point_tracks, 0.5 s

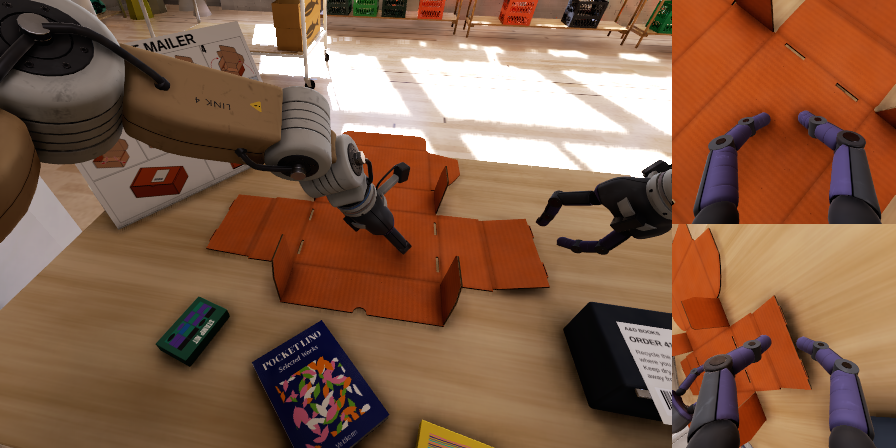R 359 11 532, -26 29 92, 69 73 -3, 29, tips 0 -23 146, 0 22 146. L 100 24 590, 46 40 80, 55 58 -60, 32, tips 0 25 146, 0 -24 147. Base. Head 9 44. Camera 446, 0 -72 -69
0: (637.5, 204.9, 0.422)
1: (544.6, 218.7, 0.533)
2: (565.9, 240.6, 0.532)
3: (0.000, -0.023, 0.146)
4: (0.000, 0.022, 0.146)
10: (364.9, 207.1, 0.495)
11: (400.0, 245.1, 0.575)
12: (381.1, 227.7, 0.606)
13: (0.000, 0.025, 0.146)
14: (0.000, -0.024, 0.147)
base: (0.000, 0.000, 0.000)
head: (0.151, 0.765)

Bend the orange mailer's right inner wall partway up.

0: (621.6, 214.2, 0.436)
1: (534.8, 225.5, 0.548)
2: (555.3, 247.0, 0.546)
10: (365.2, 211.4, 0.499)
11: (401.8, 251.4, 0.575)
12: (378.6, 229.7, 0.614)
13: (0.000, 0.033, 0.148)
14: (0.000, -0.029, 0.149)
